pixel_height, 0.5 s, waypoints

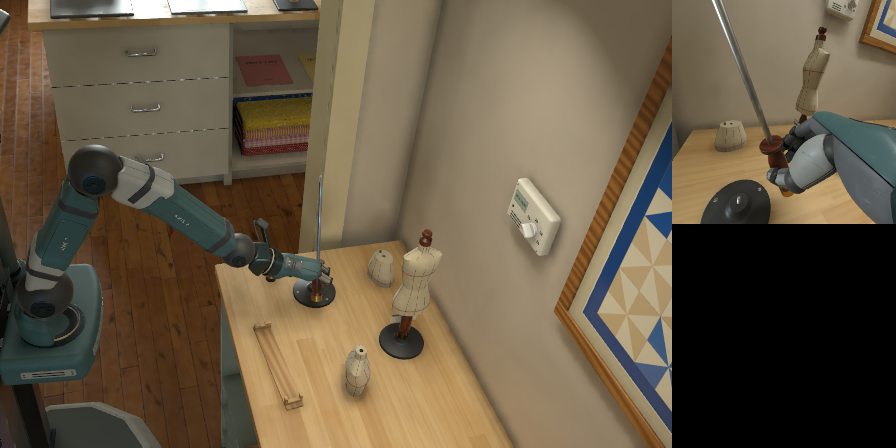R 76 1213 1244, 37 79 49, 91 -21 -36, 19, tips 15 29 124, 22 64 125, 3 64 125. Base. Camera 1330, 6 64 76, 99 -10 0

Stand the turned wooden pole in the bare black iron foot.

R316259125538512504485t502521493i499486495m500492497
